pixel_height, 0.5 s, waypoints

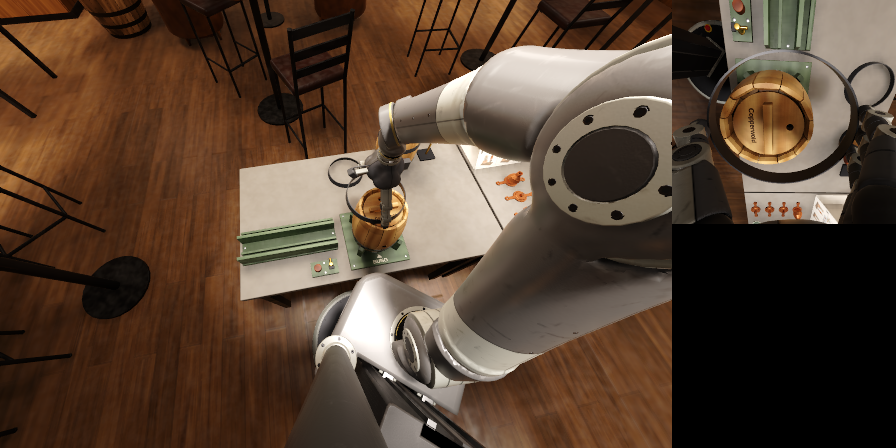R 128 611 388, -1 100 2, -18 -2 98, 152, tips 0 -106 167, 30 100 172, 0 104 169, -30 100 172. Base. Camera 917, 0 91 42, 100 0 0

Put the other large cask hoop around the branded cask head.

R385200300500500499500t500520509i500491504m500488506r500489505 B500500500
